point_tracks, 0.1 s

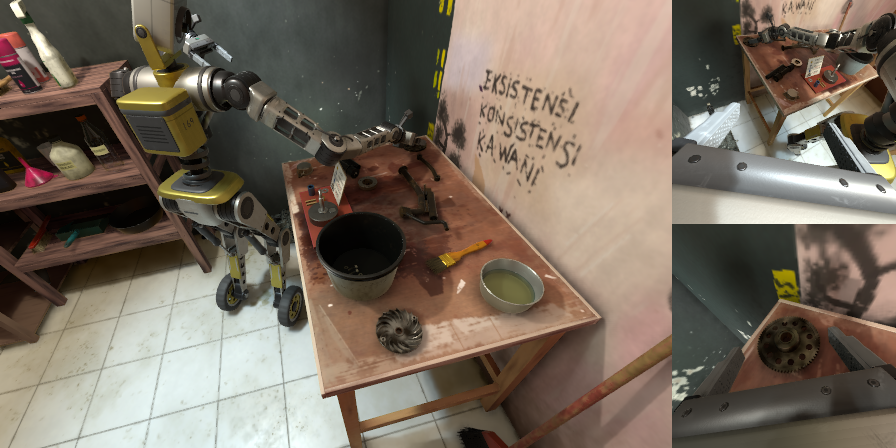R 313 -356 1271, 59 -10 80, 76 40 -51, 110. L -454 -628 1179, 79 61 6, -43 63 -65, 110. Base. Camera 1474, -9 -72 -69
0: (397.4, 134.2, 1.175)
1: (396.2, 134.3, 1.304)
2: (423.7, 142.2, 1.238)
10: (192.8, 41.4, 1.171)
11: (206.3, 66.2, 1.137)
12: (229.1, 56.9, 1.221)
base: (0.000, 0.000, 0.000)

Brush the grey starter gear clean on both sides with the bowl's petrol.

0: (397.7, 134.9, 1.175)
1: (396.6, 134.9, 1.305)
2: (424.1, 142.9, 1.238)
10: (192.7, 41.5, 1.171)
11: (206.3, 66.2, 1.137)
12: (229.1, 56.9, 1.221)
